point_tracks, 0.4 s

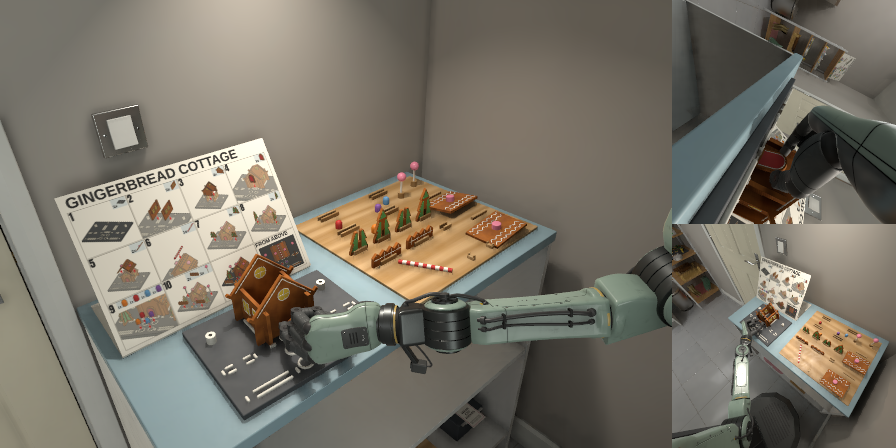R -67 171 858, -62 -17 76, -77 32 -56, 16, tips 20 33 149, 20 80 150, 8 54 76, -13 52 68. Camera 631, -4 -87 -50
0: (340.1, 345.4, 0.766)
1: (305.0, 316.4, 0.868)
2: (288.6, 325.2, 0.848)
3: (0.020, 0.033, 0.149)
4: (0.020, 0.080, 0.150)
5: (0.008, 0.054, 0.076)
6: (-0.013, 0.052, 0.068)

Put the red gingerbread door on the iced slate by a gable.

0: (336.6, 336.2, 0.766)
1: (300.0, 316.6, 0.867)
2: (290.5, 321.5, 0.856)
3: (0.020, 0.042, 0.147)
4: (0.021, 0.069, 0.148)
